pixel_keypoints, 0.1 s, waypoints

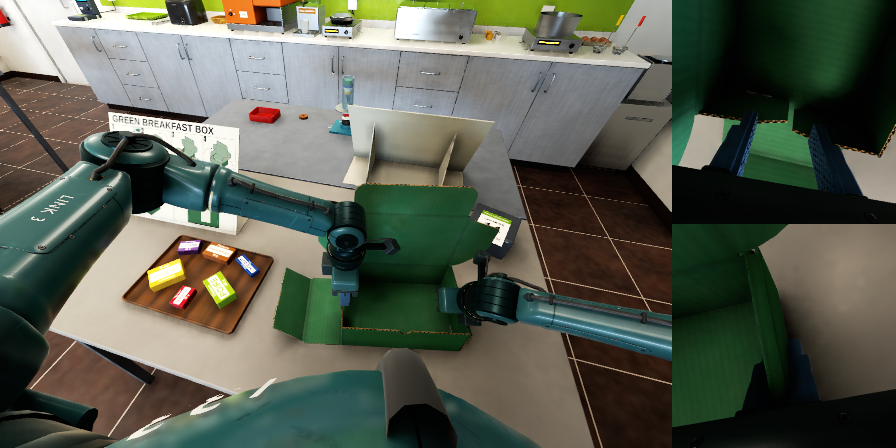R 263 180 638, 3 28 96, 100 3 -4, 9. L 21 139 598, 2 66 75, -6 75 -66, 48. Base. Head 12 45. Camera 603, 0 -71 -70

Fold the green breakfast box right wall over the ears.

R631626534605623529614624529 L508554520506623514508577520 B499500500 E499499
